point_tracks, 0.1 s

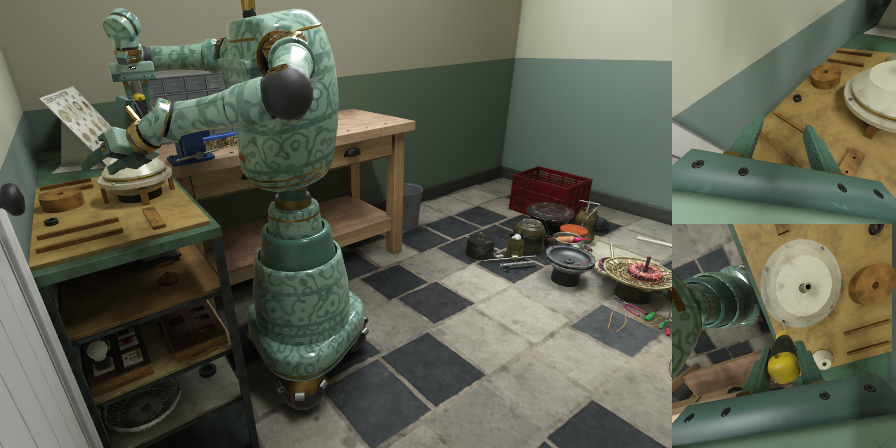R -565 -339 1192, 5 91 40, -89 22 -40, 32. L -523 -127 914, -85 41 32, 36 1 93, 56. Base. Camera 1237, -5 -91 -42
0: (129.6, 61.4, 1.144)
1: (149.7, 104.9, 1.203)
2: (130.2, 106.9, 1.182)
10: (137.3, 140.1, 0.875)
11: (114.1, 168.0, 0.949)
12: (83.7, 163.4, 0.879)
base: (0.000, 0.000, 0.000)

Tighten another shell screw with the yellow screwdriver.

0: (130.0, 64.1, 1.146)
1: (144.1, 107.9, 1.199)
2: (136.7, 108.7, 1.191)
10: (137.3, 140.3, 0.876)
11: (114.0, 168.3, 0.949)
12: (83.6, 163.6, 0.879)
